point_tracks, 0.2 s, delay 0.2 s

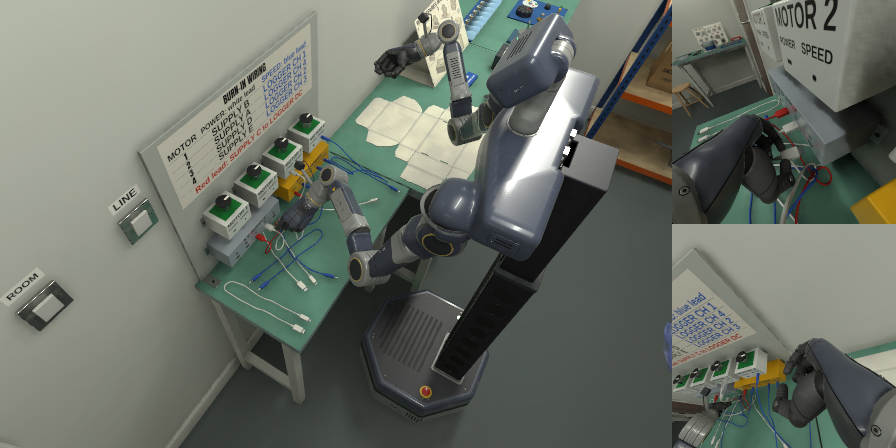R 147 -468 1386, -55 83 -3, -67 -42 60, 6, tips 17 32 106, 18 63 108, 6 43 74, -10 40 66, -21 39 60. L -163 -2 1400, -38 36 85, 59 -62 52, 5, tips 17 -33 107, 18 -60 109, 7 -45 62, -10 -43 55, -22 -42 50. Base. Camera 1216, 2 -59 -81
0: (401.7, 45.0, 1.389)
1: (384.2, 76.9, 1.378)
2: (378.1, 75.1, 1.394)
3: (0.017, 0.032, 0.106)
4: (0.018, 0.063, 0.108)
5: (0.006, 0.043, 0.074)
6: (-0.010, 0.040, 0.066)
7: (-0.021, 0.039, 0.060)
10: (295.8, 208.2, 1.298)
11: (286.9, 220.1, 1.406)
12: (281.9, 224.9, 1.393)
13: (0.017, -0.033, 0.107)
14: (0.018, -0.060, 0.109)
15: (0.007, -0.045, 0.062)
16: (-0.010, -0.043, 0.055)
17: (-0.022, -0.042, 0.050)
base: (0.000, 0.000, 0.000)

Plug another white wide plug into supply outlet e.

0: (401.7, 45.0, 1.389)
1: (384.3, 76.9, 1.378)
2: (378.0, 75.1, 1.394)
5: (0.006, 0.044, 0.073)
10: (296.6, 207.1, 1.302)
11: (285.2, 219.6, 1.407)
12: (281.4, 223.7, 1.395)
13: (0.018, -0.042, 0.102)
14: (0.020, -0.050, 0.104)
17: (-0.022, -0.042, 0.051)
